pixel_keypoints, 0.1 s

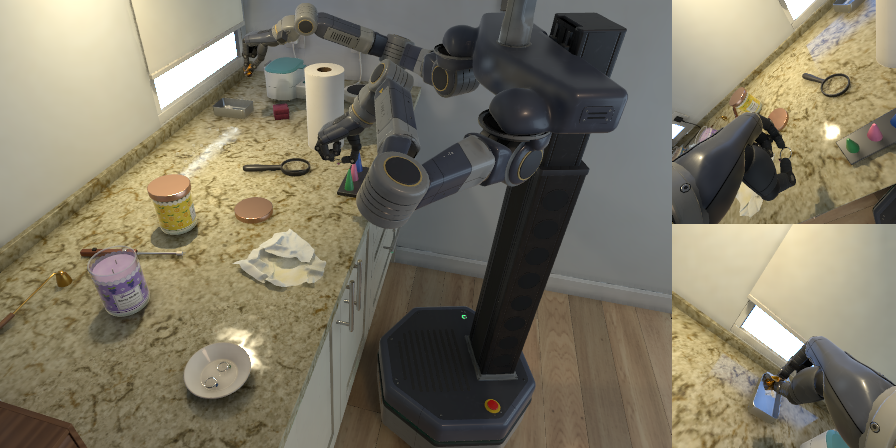R -270 -485 1444, -39 68 62, -90 -44 -8, 0, tips 14 37 125, 18 49 125, 6 45 63, -10 43 56, -22 42 51. L 3 -138 1076, 1 80 60, 96 15 -21, 7, tips 17 -31 106, 18 -62 108, 7 -44 64, -10 -42 57, -22 -41 52. Base. Camera 678, -1 -80 -61

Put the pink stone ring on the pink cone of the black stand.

R417225532410278531404274531t502519493i502484493m500500500r500500500l500500500 L506328544510399542503397542t500498498i501504498m500501500r500500500l500500500
